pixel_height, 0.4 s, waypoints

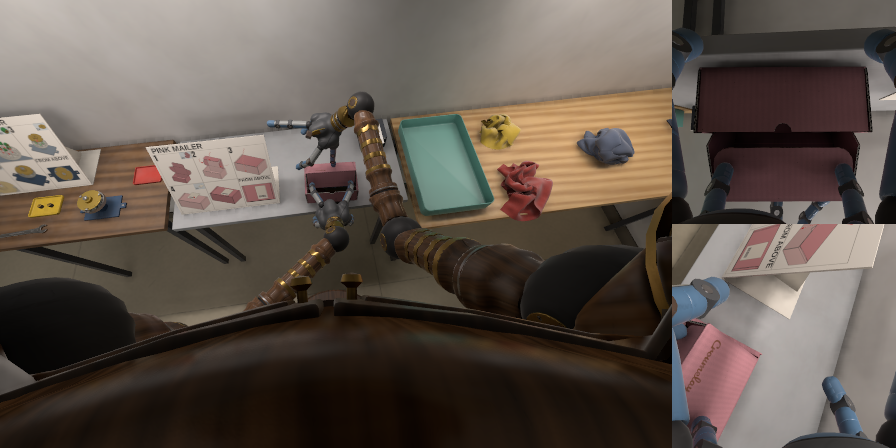R -125 806 619, -70 71 1, 6 4 100, 139, tips 0 -80 179, 146 0 158, 0 79 179, -146 1 158. L -15 963 475, -6 64 77, -68 54 -50, 189, tips 0 104 179, 105 0 179, 0 -105 179, -105 0 178. Base. Camera 1043, 0 93 37, 100 0 0

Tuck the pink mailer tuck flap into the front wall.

R302151226500500501501t500500500i500500500m500500500r504499503 L332204070476499498497t500500501i500500500m501503501r501500500 B500500500
